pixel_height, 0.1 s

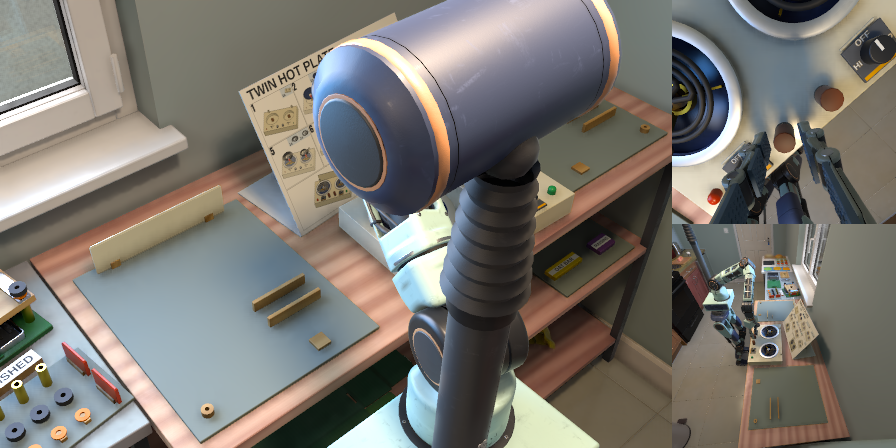R 262 987 1117, 0 100 0, 99 0 13, 36. Base. Camera 1085, -1 67 75, 100 1 0

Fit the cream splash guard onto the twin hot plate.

R482214104 B500500500
